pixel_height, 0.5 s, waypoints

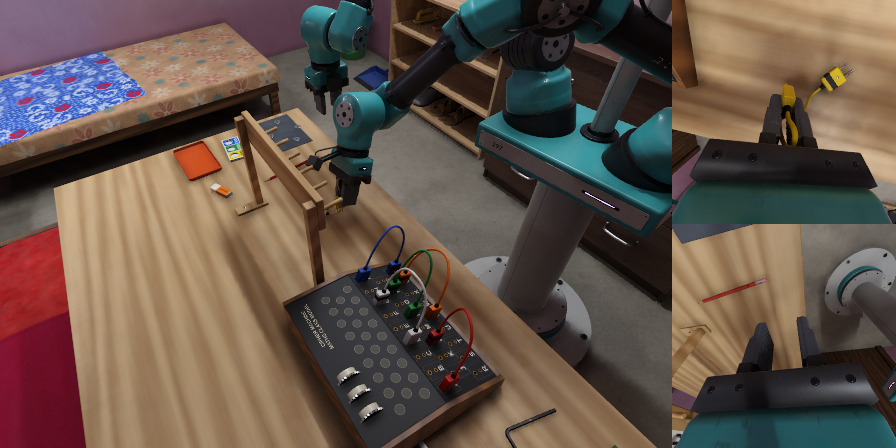R -47 530 960, -1 100 -1, 87 1 50, 32. L -10 612 692, -17 93 -32, -49 20 85, 11. Camera 689, -4 71 71, 100 5 0

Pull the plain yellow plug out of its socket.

R327104160 L367231044476500486489
